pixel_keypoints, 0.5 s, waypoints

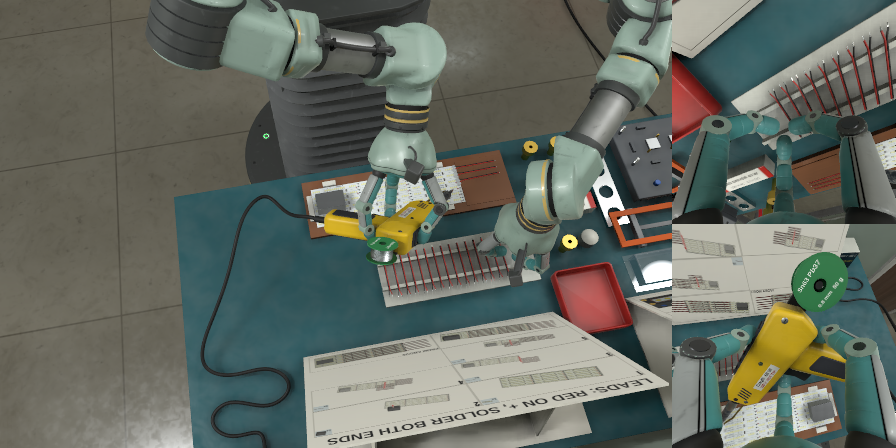R 86 6 837, -5 92 40, -89 -22 40, 63, tips 0 -42 146, 33 19 146, -34 20 146. L 293 46 971, 2 38 92, -98 17 -5, 13, tips 0 14 133, 12 -7 133, -13 -7 133. Base. Camera 951, -2 -38 -92

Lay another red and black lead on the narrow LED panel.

R565390498579516501535501494t501529491i472471483m515489495 L688505521660546519676542518t500500500i500500500m500500500 B500500500
